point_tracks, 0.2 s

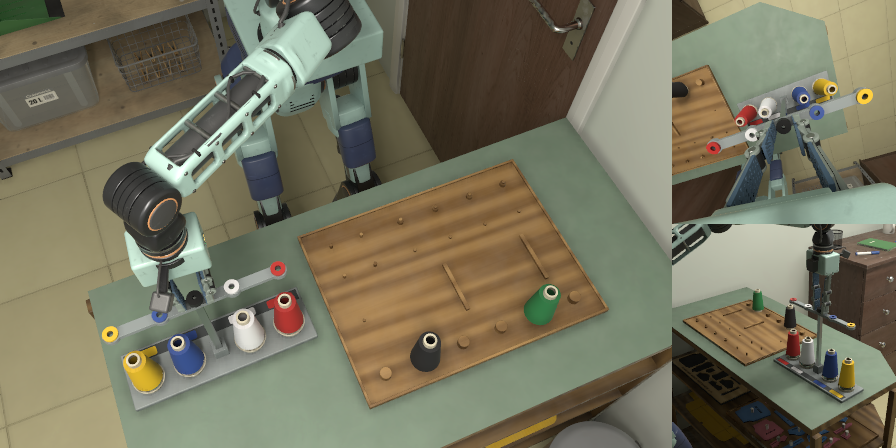R -217 108 1030, 2 49 87, -95 28 -13, 31. Base. Camera 1221, -2 -48 -87
0: (173.5, 259.3, 0.925)
1: (207.9, 289.4, 1.033)
2: (175.2, 299.3, 1.026)
base: (0.000, 0.000, 0.000)

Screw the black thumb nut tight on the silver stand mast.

0: (173.9, 259.6, 0.925)
1: (205.0, 283.5, 1.038)
2: (179.1, 305.7, 1.021)
